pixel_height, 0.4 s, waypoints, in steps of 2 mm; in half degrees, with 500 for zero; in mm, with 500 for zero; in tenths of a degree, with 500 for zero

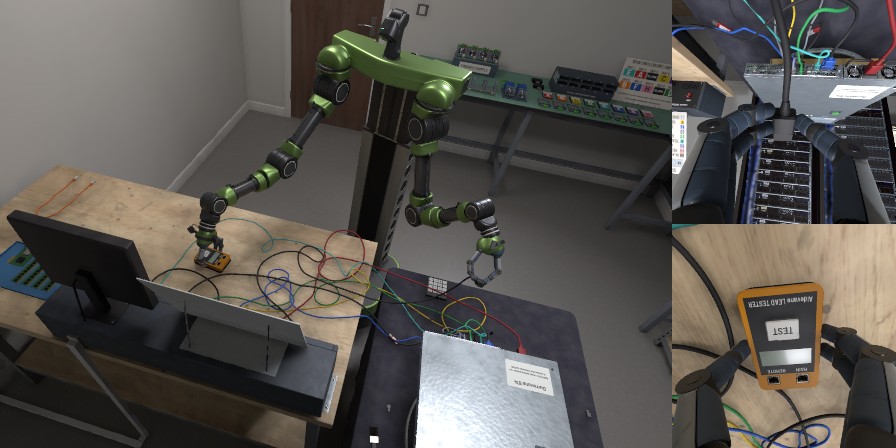R -391 1208 989, 0 100 0, 37 0 93, 71, tips 0 -44 145, 12 45 147, -12 45 147. L 575 1017 800, -28 66 -70, 93 1 -36, 20, tips 0 19 145, 12 -18 145, -12 -17 146. Base. Camera 2107, 6 70 71, 100 -8 0

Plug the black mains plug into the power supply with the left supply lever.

R205257446499501501485t500512499i500491500m500490500 L479277544500500500485t500477490i500519492m500518493 B499501500
